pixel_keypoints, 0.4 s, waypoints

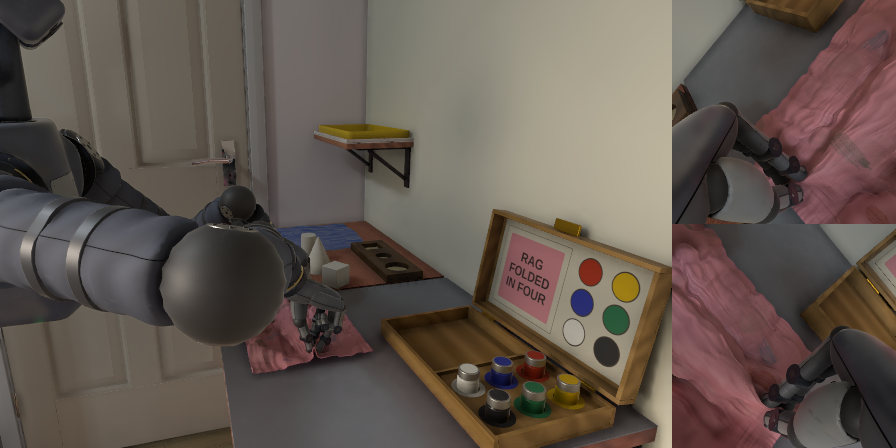R -35 201 796, 0 96 26, 81 -15 56, 0, tips 15 37 125, 25 47 124, 7 49 126, -9 41 61, -21 40 55. L -95 151 982, 0 96 26, -100 -1 1, 0, tips 15 -38 125, 26 -50 126, 7 -51 126, -10 -40 60, -21 -40 54. Base. Camera 1216, 0 -96 -26

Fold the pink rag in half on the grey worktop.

R478551489474654490484649490t502518494i497493498m499492496r500501496l500501497 L452503491447586491460587491t502481494i496509497m499509496r500499497l500500498 B500500500
